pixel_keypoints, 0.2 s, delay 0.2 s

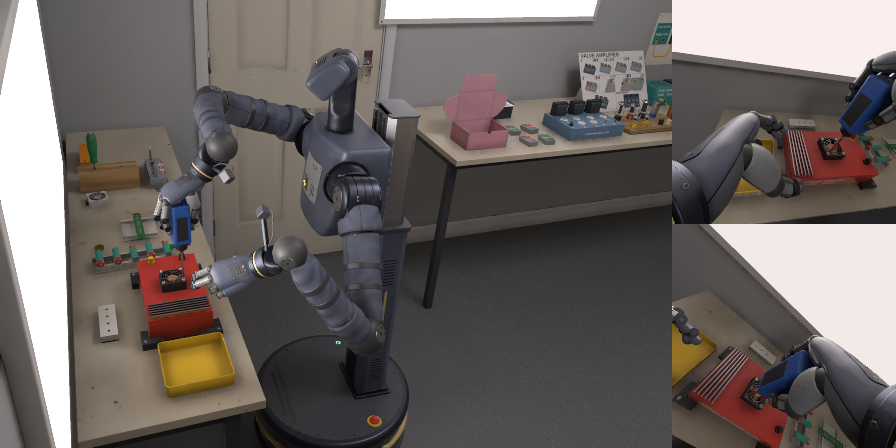R -372 8 1490, -13 85 51, -89 13 -44, 36, tips 15 16 124, 21 66 126, 4 67 125, -12 55 119, -28 60 109. L -271 119 1424, -43 26 86, 84 -22 49, 74, tips 15 -2 124, 24 -91 126, 6 -91 125, -10 -40 67, -22 -39 60. Camera 1041, 7 -86 -51

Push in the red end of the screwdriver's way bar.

R342442503351506502335510506t504542485i499475490m500486495r500499500 L394562500400569501358586499i500500500m500500500l500500500
